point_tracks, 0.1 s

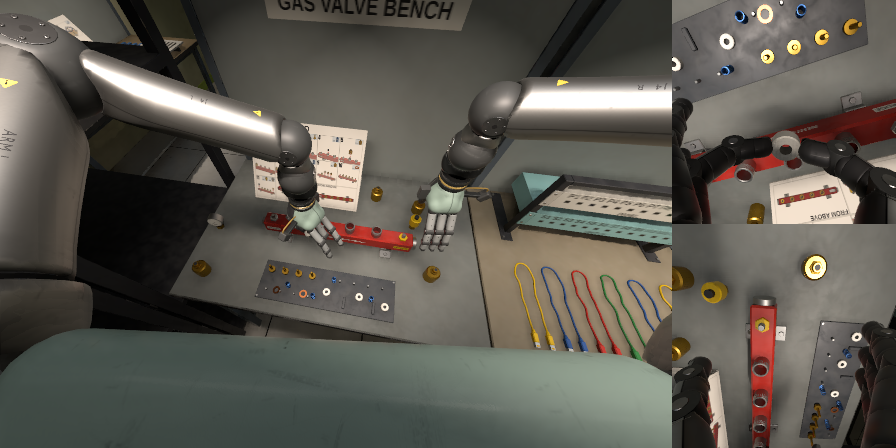R 242 -7 606, 0 54 84, -3 84 -54, 126, tips 0 -75 145, 23 74 147, 0 74 147, -23 74 147. L -75 29 653, 1 54 84, -84 -45 30, 19, tips 0 21 128, 23 -82 142, 0 -16 130, -23 -90 139. Base. Head 2 57. Camera 744, 0 -54 -84
0: (444.8, 190.1, 0.505)
1: (421.5, 198.6, 0.646)
2: (432.0, 244.9, 0.566)
3: (0.000, -0.075, 0.145)
4: (0.023, 0.074, 0.147)
5: (0.000, 0.074, 0.147)
6: (-0.023, 0.074, 0.147)
10: (303.2, 208.0, 0.552)
11: (303.0, 230.1, 0.659)
12: (314.1, 236.5, 0.647)
13: (0.000, 0.021, 0.128)
14: (0.023, -0.082, 0.142)
15: (0.000, -0.016, 0.130)
16: (-0.023, -0.090, 0.139)
base: (0.000, 0.000, 0.000)
head: (0.043, 0.996)

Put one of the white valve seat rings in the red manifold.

0: (444.5, 190.1, 0.506)
1: (421.4, 198.5, 0.646)
2: (431.8, 244.8, 0.567)
10: (294.4, 188.6, 0.571)
11: (298.9, 213.0, 0.677)
12: (302.9, 218.8, 0.666)
13: (0.000, 0.018, 0.127)
14: (0.023, -0.082, 0.143)
15: (0.000, -0.012, 0.128)
16: (-0.023, -0.086, 0.142)
